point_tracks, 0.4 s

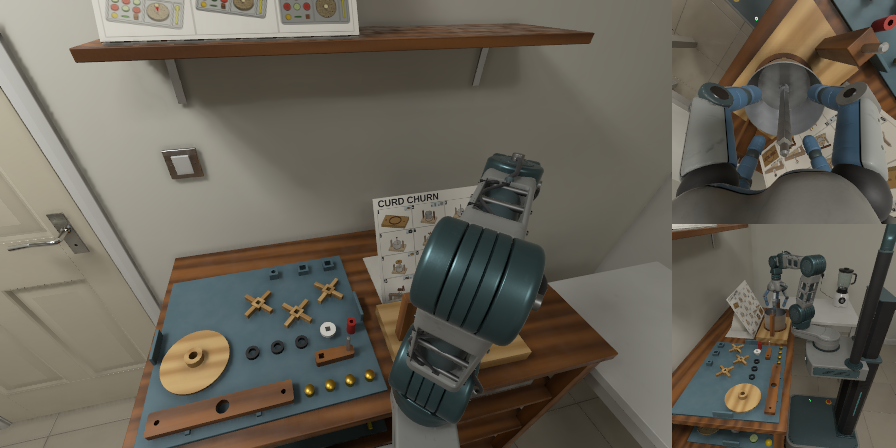R 285 129 652, 0 79 62, -19 -61 77, 87, tips 0 -52 158, 54 0 158, 0 54 158, -54 0 158. Base. Head -13 38. Camera 709, 0 -79 -62
0: (482.0, 241.1, 0.578)
1: (479.1, 302.1, 0.611)
2: (453.2, 264.7, 0.694)
3: (0.000, -0.052, 0.158)
4: (0.054, 0.000, 0.158)
5: (0.000, 0.054, 0.158)
6: (-0.054, 0.000, 0.158)
base: (0.000, 0.000, 0.000)
head: (-0.229, 0.664)

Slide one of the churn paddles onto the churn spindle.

0: (480.9, 220.8, 0.556)
1: (481.4, 290.0, 0.579)
2: (448.7, 245.3, 0.680)
3: (0.000, -0.065, 0.157)
4: (0.065, 0.000, 0.158)
5: (0.000, 0.065, 0.158)
6: (-0.065, 0.000, 0.158)
head: (-0.226, 0.663)
